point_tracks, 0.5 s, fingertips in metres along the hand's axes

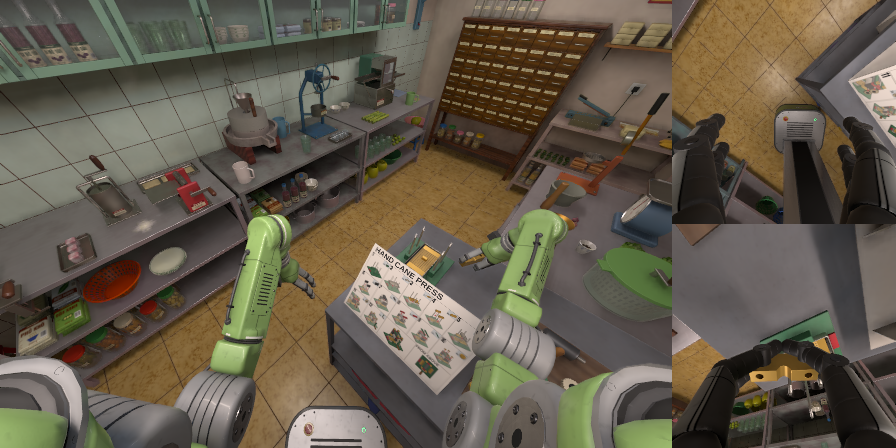R 477 130 759, -8 48 87, -96 21 -20, 0, tips 18 -8 145, 18 5 146, -18 46 147, -18 -47 147. L -145 195 671, 0 69 72, 100 1 -1, 126, tips 18 74 147, 18 -74 147, -18 -74 147, -18 74 147. Base. Camera 833, 0 -69 -72
0: (501.7, 247.8, 0.654)
1: (478.4, 260.6, 0.761)
2: (473.5, 262.0, 0.757)
3 thumb: (0.018, -0.008, 0.145)
4 index: (0.018, 0.005, 0.146)
5 middle: (-0.018, 0.046, 0.147)
6 ring: (-0.018, -0.047, 0.147)
10: (279.5, 266.1, 0.584)
11: (311.1, 288.5, 0.670)
12: (262.4, 288.0, 0.671)
13 thumb: (0.018, 0.074, 0.147)
14 index: (0.018, -0.074, 0.147)
15 middle: (-0.018, -0.074, 0.147)
16 ring: (-0.018, 0.074, 0.147)
base: (0.000, 0.000, 0.000)

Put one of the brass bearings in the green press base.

0: (480.0, 226.7, 0.696)
1: (457.0, 242.1, 0.801)
2: (454.2, 245.1, 0.792)
3 thumb: (0.018, -0.006, 0.145)
4 index: (0.018, 0.001, 0.144)
5 middle: (-0.018, 0.041, 0.147)
6 ring: (-0.018, -0.042, 0.147)
10: (279.5, 266.0, 0.584)
11: (311.1, 288.5, 0.670)
12: (262.4, 288.0, 0.672)
